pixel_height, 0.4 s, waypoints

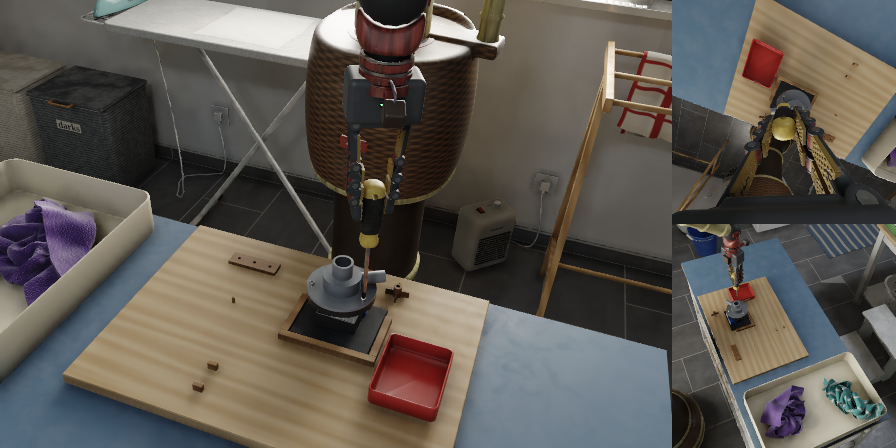R 69 475 716, -1 100 1, -99 -1 -11, 31. Camera 759, 2 59 81, 100 -4 0

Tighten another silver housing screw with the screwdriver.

R370192292499462500469
